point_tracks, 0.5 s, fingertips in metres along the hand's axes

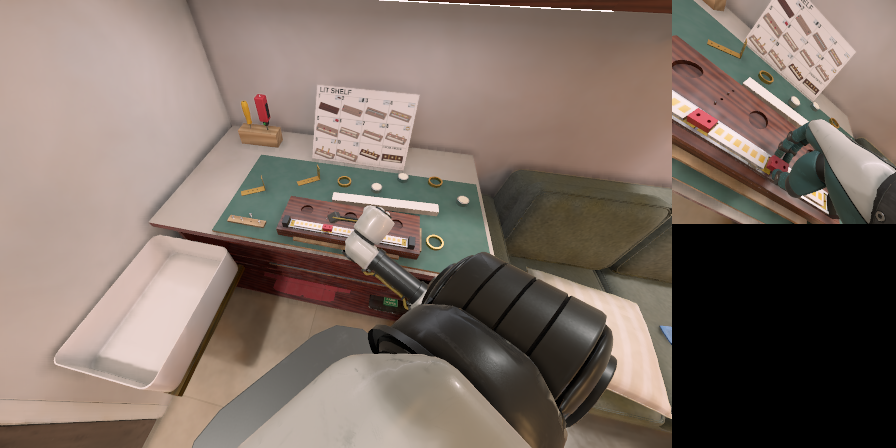R 101 23 778, 2 56 83, 21 -81 55, 14, tips 15 32 124, 24 60 126, 6 61 125, -10 43 56, -22 42 51. Base. Head -38 52. Camera 711, 0 -61 -79
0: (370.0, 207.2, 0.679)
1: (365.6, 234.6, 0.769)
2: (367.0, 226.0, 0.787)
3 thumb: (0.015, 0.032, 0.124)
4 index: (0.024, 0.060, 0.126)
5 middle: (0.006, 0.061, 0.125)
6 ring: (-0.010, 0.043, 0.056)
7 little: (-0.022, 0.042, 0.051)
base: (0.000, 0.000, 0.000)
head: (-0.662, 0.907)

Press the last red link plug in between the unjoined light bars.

0: (369.8, 209.0, 0.685)
1: (365.7, 234.3, 0.778)
2: (366.6, 229.0, 0.789)
3 thumb: (0.017, 0.044, 0.121)
4 index: (0.023, 0.055, 0.124)
5 middle: (0.006, 0.055, 0.123)
6 ring: (-0.010, 0.044, 0.055)
7 little: (-0.022, 0.042, 0.050)
head: (-0.660, 0.907)
